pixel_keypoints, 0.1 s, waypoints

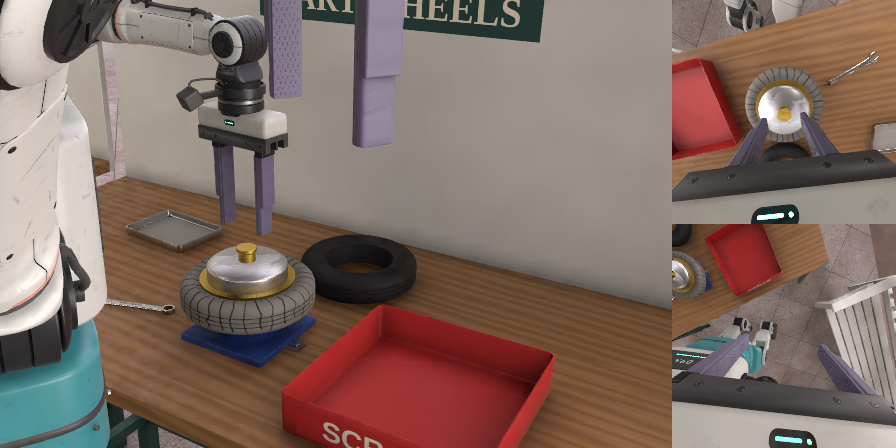R -8 -85 531, -1 92 39, 44 35 -82, 128. L -132 -6 1119, -1 92 39, -80 -24 55, 60. Base. Camera 620, 1 -92 -39

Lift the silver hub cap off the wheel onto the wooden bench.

R490094500 L406390505397494512423520498 B500500500
